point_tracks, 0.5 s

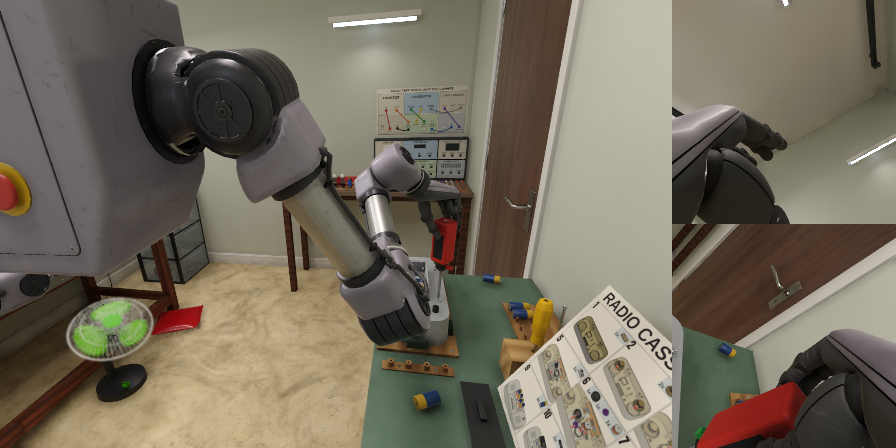R 259 13 806, 36 91 22, 74 -42 53, 36, tips 17 21 124, 23 72 125, 5 72 126, -12 43 56, -28 40 51. L -535 -39 757, 29 -19 94, 6 98 18, 96, tips 15 12 123, 26 -105 124, 5 -106 125, -16 -106 122, -40 -102 103. Base. Camera 590, -4 -93 -35
0: (428.2, 181.5, 0.780)
1: (436.4, 233.3, 0.791)
2: (449.6, 223.4, 0.821)
3: (0.017, 0.021, 0.124)
4: (0.023, 0.072, 0.125)
5: (0.005, 0.072, 0.126)
6: (-0.012, 0.043, 0.056)
7: (-0.028, 0.040, 0.051)
10: (37.5, 214.8, 0.644)
11: (101.9, 231.0, 0.767)
12: (92.3, 179.9, 0.746)
13: (0.015, 0.012, 0.123)
14: (0.026, -0.105, 0.124)
15: (0.005, -0.106, 0.125)
16: (-0.016, -0.106, 0.122)
17: (-0.040, -0.102, 0.103)
base: (0.000, 0.000, 0.000)

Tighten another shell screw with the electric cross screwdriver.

0: (427.8, 183.0, 0.777)
1: (439.0, 233.1, 0.794)
2: (446.9, 225.5, 0.819)
3: (0.020, 0.065, 0.105)
4: (0.021, 0.047, 0.118)
5: (0.005, 0.050, 0.117)
10: (37.7, 214.7, 0.644)
11: (102.0, 230.9, 0.767)
12: (92.4, 179.9, 0.746)
